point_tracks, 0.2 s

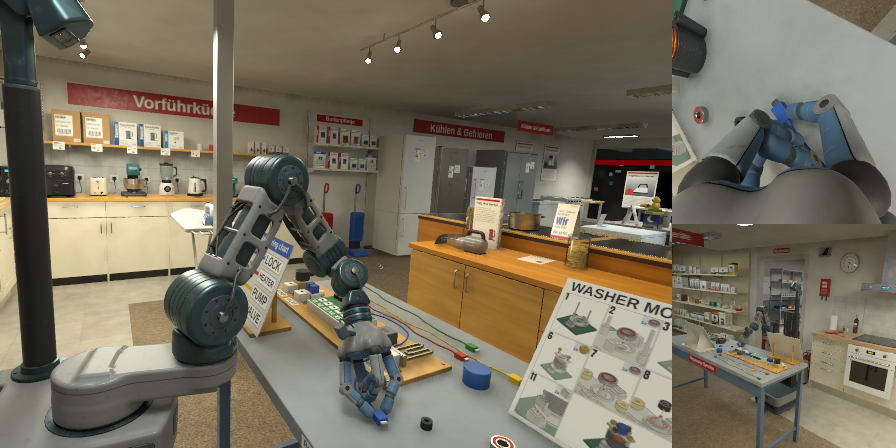R 77 348 720, 18 87 -46, -31 49 81, 0, tips 0 21 129, 17 0 155, 0 -19 96, -16 0 155. Base. Camera 467, 5 -99 -15
0: (362.1, 342.3, 0.774)
1: (378.0, 406.0, 0.712)
2: (373.8, 407.0, 0.728)
3: (0.000, 0.021, 0.129)
4: (0.017, 0.000, 0.155)
5: (0.000, -0.019, 0.096)
6: (-0.016, 0.000, 0.155)
base: (0.000, 0.000, 0.000)

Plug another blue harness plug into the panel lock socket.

0: (362.5, 334.0, 0.775)
1: (377.8, 397.2, 0.715)
2: (373.8, 398.1, 0.731)
3: (0.000, 0.028, 0.121)
4: (-0.002, 0.000, 0.144)
5: (0.000, -0.023, 0.098)
6: (0.002, 0.000, 0.144)
